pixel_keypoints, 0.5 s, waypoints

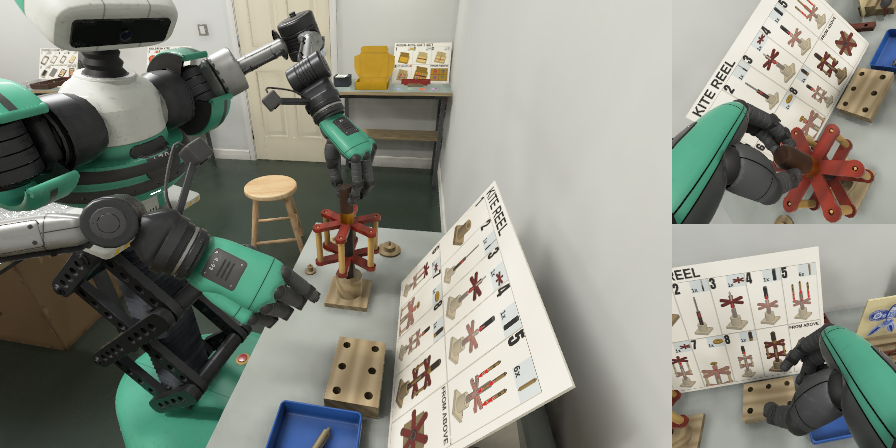R -53 84 484, 41 36 84, 80 30 -52, 24, tips 15 20 124, 15 74 126, 6 43 74, -10 40 66, -22 39 60. L 21 -57 676, 2 85 52, -72 -35 59, 18, tips 16 -30 124, 24 -65 126, 6 -61 125, -10 -42 56, -22 -42 51. Base. Camera 549, -3 -85 -52

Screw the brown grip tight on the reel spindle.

R402556500446582502473604497t500500500i500500500m500500500r500500499l500500500 L510357498508449495513456501t501469487i497518494m500512494r500500500l500500500 B500500500
